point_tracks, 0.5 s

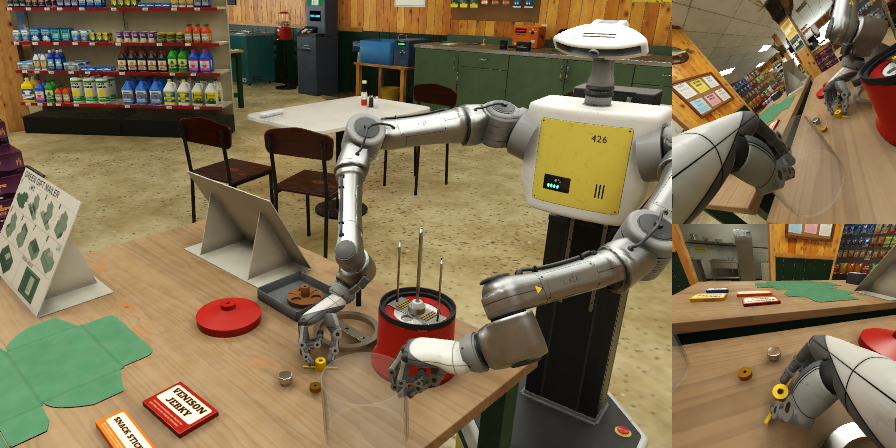R -36 306 1303, 8 98 -17, -99 6 -14, 15, tips 15 28 134, 17 72 135, 7 47 79, -11 43 70. L 128 296 1032, -34 82 46, 88 45 -15, 0, tips 17 -43 133, 26 -58 135, 7 -56 135, -11 -47 60. Base. Camera 794, 0 -93 -37
0: (315.1, 304.6, 1.324)
1: (326.7, 357.1, 1.306)
2: (311.2, 358.5, 1.301)
3: (0.015, 0.028, 0.134)
4: (0.017, 0.072, 0.135)
5: (0.007, 0.047, 0.079)
6: (-0.011, 0.043, 0.070)
10: (434.0, 339.3, 0.977)
11: (411.0, 390.7, 1.030)
12: (401.0, 385.2, 1.033)
13: (0.017, -0.043, 0.133)
14: (0.026, -0.058, 0.135)
15: (0.007, -0.056, 0.135)
16: (-0.011, -0.047, 0.060)
base: (0.000, 0.000, 0.000)

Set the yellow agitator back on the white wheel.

0: (315.2, 304.4, 1.325)
1: (326.4, 357.0, 1.306)
2: (311.6, 358.3, 1.302)
3: (0.015, 0.029, 0.134)
4: (0.016, 0.072, 0.135)
5: (0.007, 0.048, 0.080)
6: (-0.011, 0.043, 0.071)
10: (434.3, 339.1, 0.977)
11: (411.0, 390.3, 1.030)
12: (401.0, 384.8, 1.033)
13: (0.013, -0.081, 0.112)
14: (0.020, -0.036, 0.123)
15: (0.004, -0.033, 0.118)
16: (-0.011, -0.046, 0.061)
